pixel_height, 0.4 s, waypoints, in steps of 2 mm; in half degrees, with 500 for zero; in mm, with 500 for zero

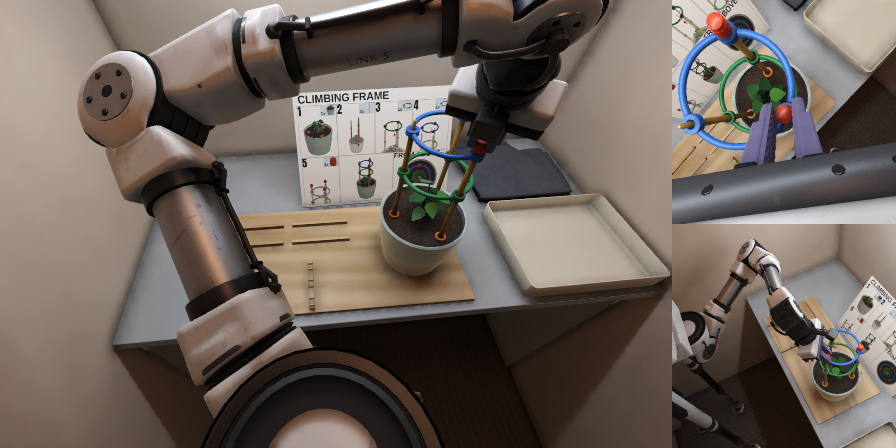R 214 274 373, 24 88 41, 86 0 -51, 16. Camera 1462, 0 78 62, 100 0 0

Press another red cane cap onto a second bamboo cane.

R481143591500500500484
